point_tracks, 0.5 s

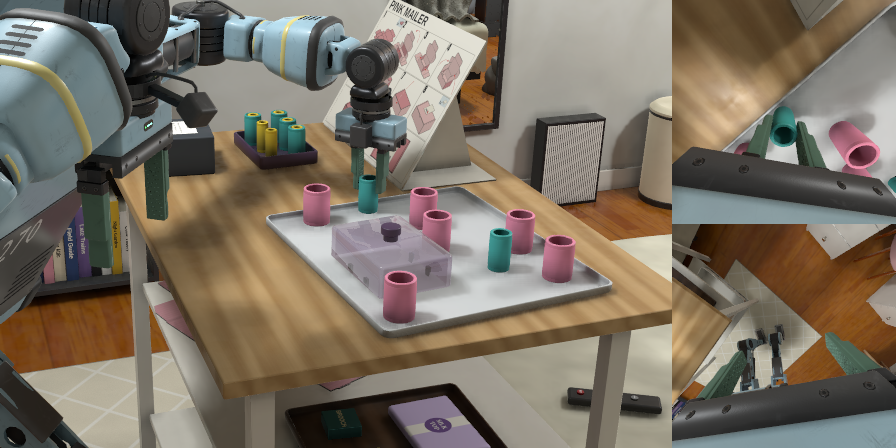R -197 5 1042, -2 92 38, -28 37 -89, 110. L 57 -69 1843, -1 92 39, 87 20 -45, 32. Base. Camera 698, 2 -92 -38
0: (122.4, 107.5, 0.996)
1: (158.1, 204.6, 1.100)
2: (97.7, 255.0, 0.984)
10: (370.2, 114.5, 1.796)
11: (382.2, 185.3, 1.832)
12: (355.1, 179.6, 1.855)
base: (0.000, 0.000, 0.000)

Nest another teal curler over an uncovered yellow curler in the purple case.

0: (122.3, 107.7, 0.995)
1: (158.1, 204.7, 1.099)
2: (97.7, 255.2, 0.984)
10: (359.6, 72.0, 1.796)
11: (371.2, 143.5, 1.832)
12: (345.4, 138.5, 1.855)
